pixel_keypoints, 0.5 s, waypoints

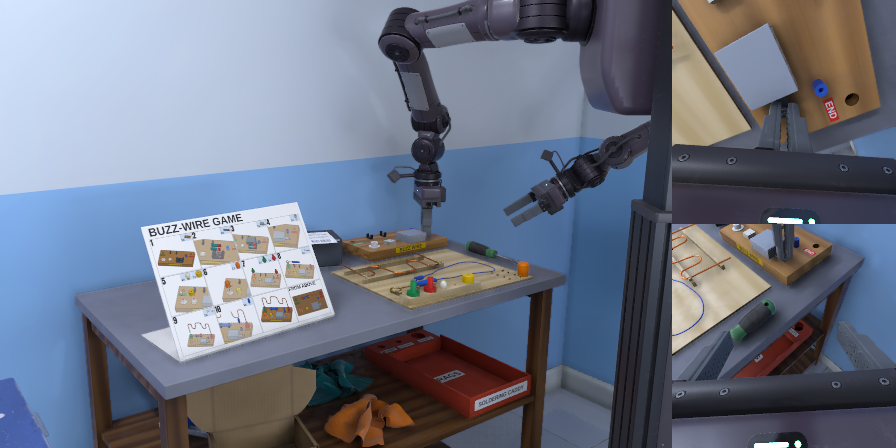R 439 -21 1690, -83 51 20, 9 -23 97, 110. L 228 18 1727, 0 97 23, -8 -23 97, 6. Base. Camera 459, 0 -97 -23

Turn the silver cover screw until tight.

R718448500 L589440500588508498588511502 B500500500
